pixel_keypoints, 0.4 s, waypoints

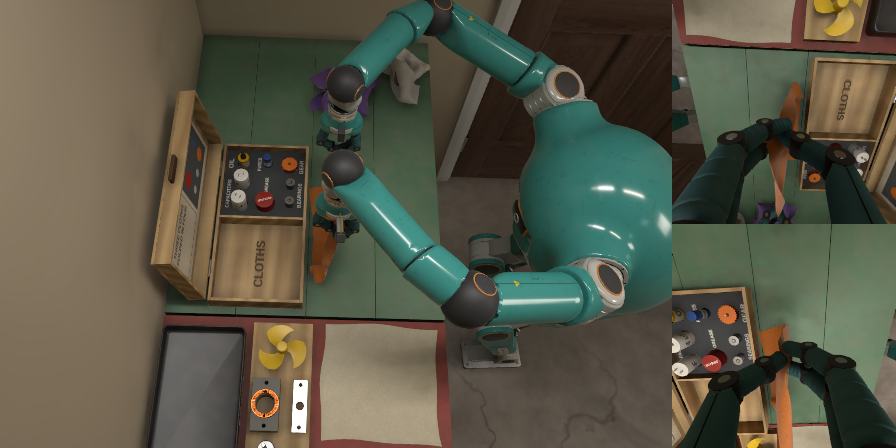R 6 -168 1421, -5 44 90, 100 4 4, 0, tips 0 -5 141, 12 6 145, -12 5 144. L 1 11 1277, -5 44 90, -100 -5 -3, 0, tips 0 2 142, 12 0 143, -12 -7 145. Base. Camera 2126, 4 -44 -90

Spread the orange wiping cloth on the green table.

R516351520508396518517397518t500522485i500480489m500481489 L516478519508518518517518518t500477483i500515492m500523487
